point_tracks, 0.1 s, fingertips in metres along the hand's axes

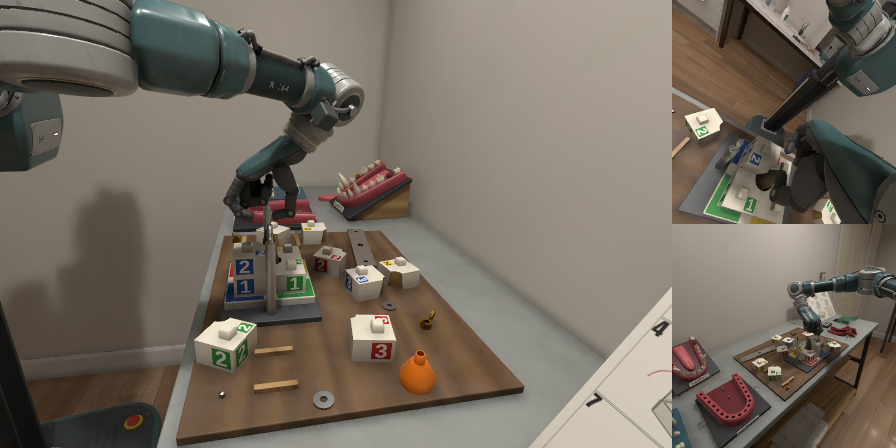R -116 -4 549, -5 94 34, -99 -1 -11, 14, tips 17 26 106, 18 68 108, 7 43 69, -10 41 60, -22 40 54. Camera 1151, 5 -94 -34
0: (260.6, 144.4, 0.509)
1: (273.1, 220.9, 0.551)
2: (251.6, 220.6, 0.548)
3 thumb: (0.017, 0.026, 0.106)
4 index: (0.018, 0.068, 0.108)
5 middle: (0.007, 0.043, 0.069)
6 ring: (-0.010, 0.041, 0.060)
7 little: (-0.022, 0.040, 0.054)

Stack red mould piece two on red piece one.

0: (284.9, 148.0, 0.541)
1: (294.7, 220.4, 0.582)
2: (274.8, 219.3, 0.582)
3 thumb: (0.017, 0.025, 0.107)
4 index: (0.018, 0.067, 0.108)
5 middle: (0.007, 0.043, 0.073)
6 ring: (-0.010, 0.041, 0.064)
7 little: (-0.021, 0.040, 0.056)
